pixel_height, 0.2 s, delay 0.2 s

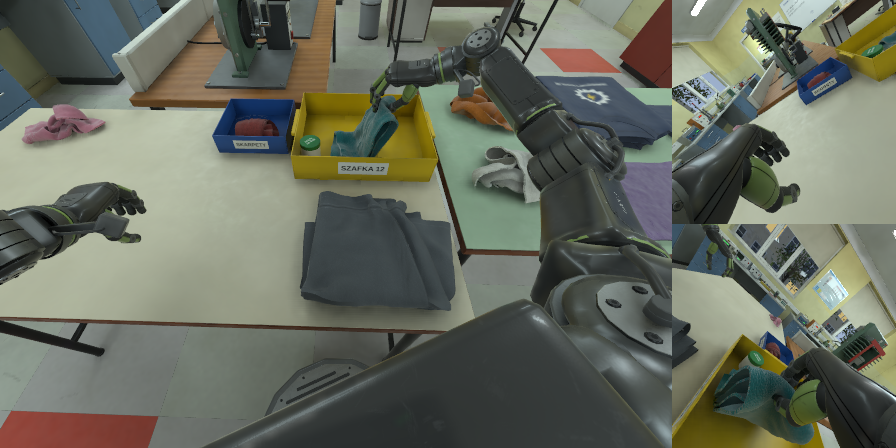R 113 357 607, -39 91 16, -90 -41 13, 9, tips 14 37 123, 21 61 125, 4 62 125, -12 57 122, -27 58 110. L -371 391 285, -5 97 25, 20 26 -95, 40, tips 15 -19 124, 21 -74 126, 4 -74 125, -13 -75 122, -27 -76 109. Base. Head -22 54. Camera 515, 0 81 59, 100 0 0

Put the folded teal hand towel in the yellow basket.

R389116136501500502491t503516494i499491497m500496498r500499500 L134222124500500500501t500500500i500500500m500499500r500500500l500500500 B500500500 E501500
